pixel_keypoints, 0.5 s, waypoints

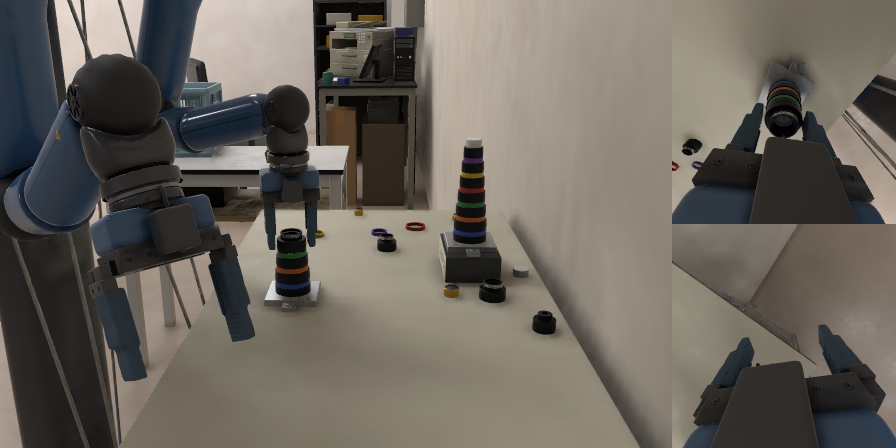R -126 104 591, 29 96 -3, -75 21 -63, 94. L -76 27 1178, 2 95 30, -98 7 -17, 57. Base. Camera 480, -1 -95 -30

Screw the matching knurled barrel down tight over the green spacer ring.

R314480499 L452420500446532475462511524 B500500500
